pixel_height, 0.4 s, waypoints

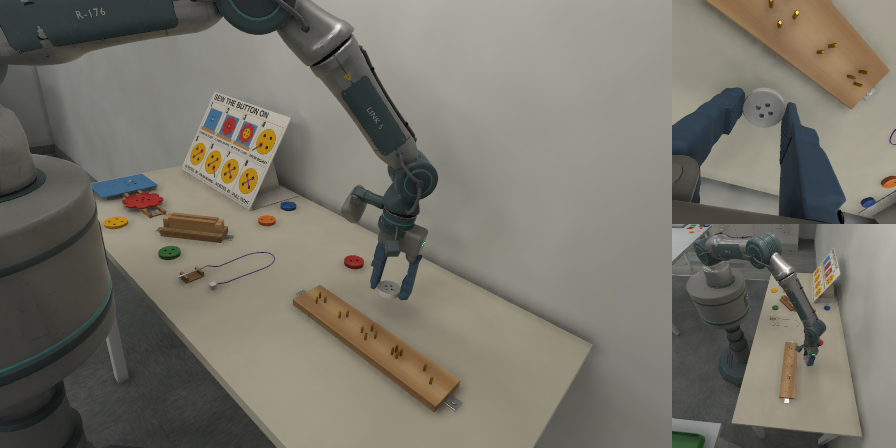R 132 488 693, -10 99 5, -89 -11 45, 48. Base. Camera 552, 4 46 89, 100 -9 0

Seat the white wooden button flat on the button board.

R381310074500452500490 B500500500
